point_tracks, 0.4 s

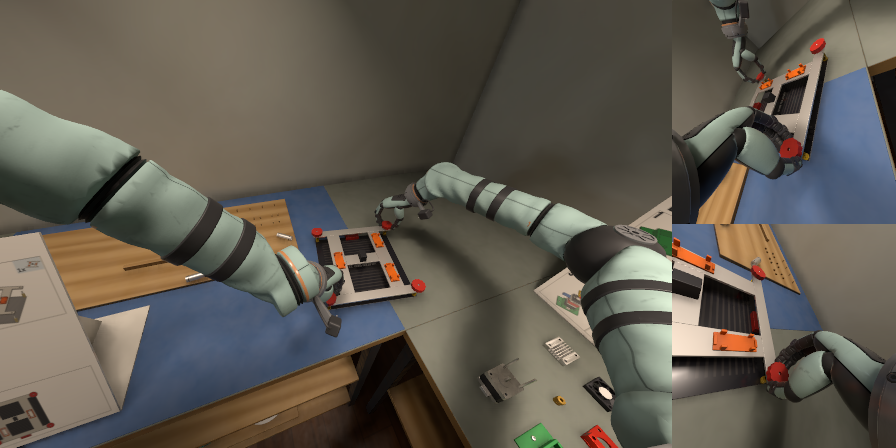R 152 1 664, -3 75 66, -83 -39 40, 24, tips 12 22 104, 20 58 105, 6 59 105. L -15 156 476, -5 75 67, -50 56 -66, 24, tips 13 -22 104, 20 -58 105, 5 -58 105. Base. Head -12 30. Camera 483, 4 -75 -66
0: (394.8, 188.8, 0.585)
1: (393.3, 226.2, 0.655)
2: (379.7, 220.4, 0.673)
3: (0.012, 0.022, 0.104)
4: (0.020, 0.058, 0.105)
5: (0.006, 0.059, 0.105)
10: (329.9, 260.8, 0.396)
11: (322.4, 304.8, 0.462)
12: (333.2, 288.8, 0.491)
13: (0.013, -0.022, 0.104)
14: (0.020, -0.058, 0.105)
15: (0.005, -0.058, 0.105)
base: (0.000, 0.000, 0.000)
head: (-0.211, 0.523)

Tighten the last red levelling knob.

0: (394.9, 188.8, 0.583)
1: (387.8, 226.6, 0.652)
2: (384.5, 220.0, 0.674)
3: (0.014, 0.034, 0.101)
4: (0.019, 0.053, 0.104)
5: (0.005, 0.051, 0.103)
10: (328.8, 260.5, 0.397)
11: (320.8, 297.3, 0.474)
12: (334.2, 295.0, 0.479)
13: (0.014, -0.035, 0.100)
14: (0.019, -0.050, 0.103)
15: (0.005, -0.052, 0.102)
